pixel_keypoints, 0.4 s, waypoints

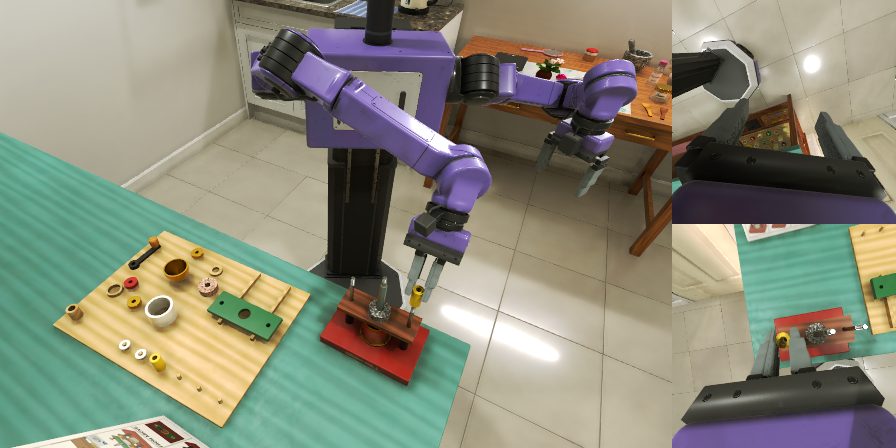R 144 115 663, -26 93 28, -88 -35 33, 19. L 500 -104 849, -2 72 69, 50 61 -62, 94. Base. Camera 1553, 2 -72 -69

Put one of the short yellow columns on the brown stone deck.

R603507509586604513575598503 L748357500 B500500500
